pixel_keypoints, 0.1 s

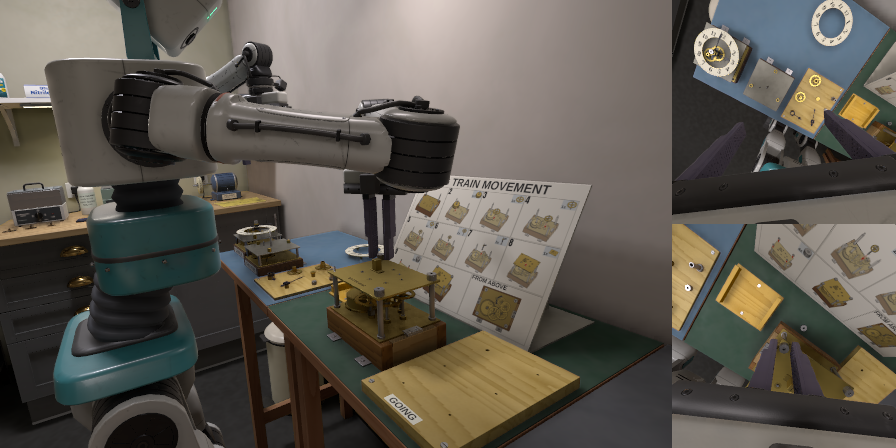R 89 55 770, 6 98 21, 84 6 -54, 22. L -182 -173 1042, 7 97 21, 91 3 -40, 128. Base. Camera 357, -7 -98 -21

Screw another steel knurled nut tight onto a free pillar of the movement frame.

R541451500533541488554540511 L427333500
